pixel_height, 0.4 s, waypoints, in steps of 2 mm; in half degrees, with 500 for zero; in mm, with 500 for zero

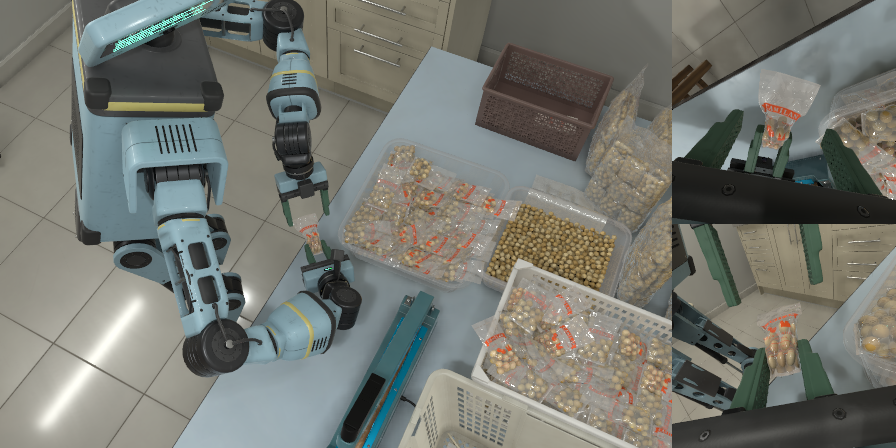R -50 1308 793, -30 31 90, 95 1 31, 28. L -69 1264 858, 12 93 -34, 94 0 35, 80. Camera 2179, 0 84 55, 100 0 0

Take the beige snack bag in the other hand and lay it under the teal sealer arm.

R318272438500521500499 L303183481507489503500
